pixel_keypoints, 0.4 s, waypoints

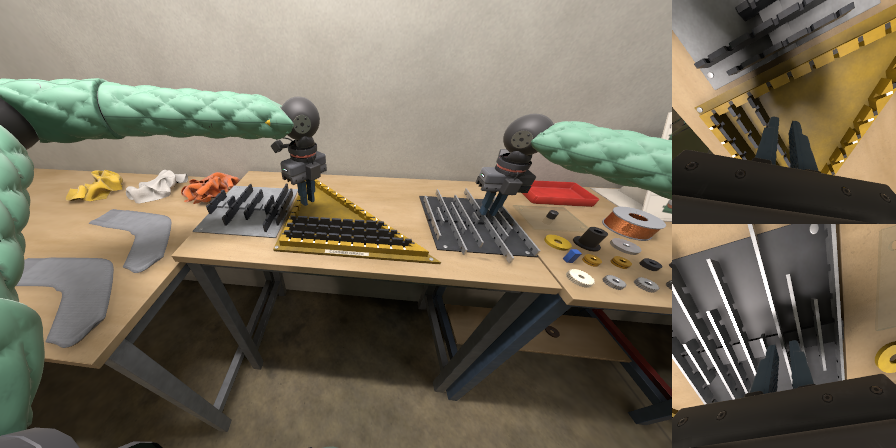R 435 -39 638, 1 78 63, 99 6 -9, 16. L -80 -71 628, 0 78 63, 70 -45 55, 15. Base. Head 6 39. Camera 414, 0 -78 -63

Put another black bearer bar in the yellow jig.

R670420500 L447394539459452525447455543 B500500500
